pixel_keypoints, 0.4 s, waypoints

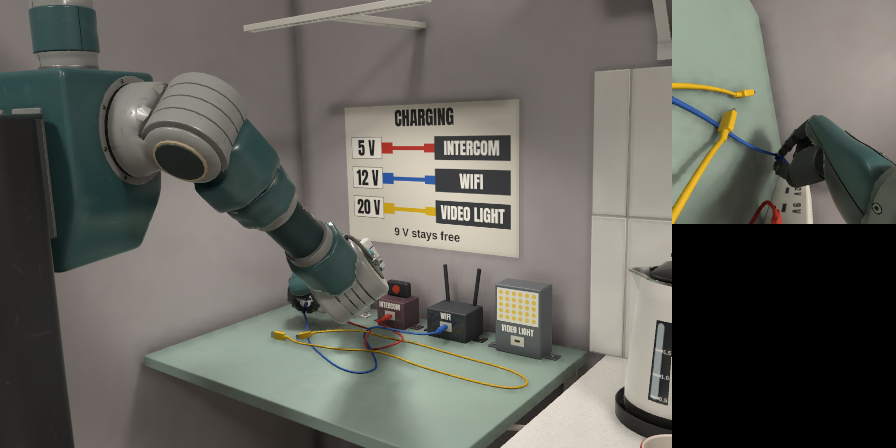R -67 182 1448, -7 62 78, -97 -22 9, 0, tips 15 37 124, 16 58 124, 6 44 71, -10 41 63, -21 40 57. Base. Camera 455, -5 -98 -17

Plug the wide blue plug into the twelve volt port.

R455580500468628498459626500t500501500i500501500m500500498r500500499l501500499 B500500500
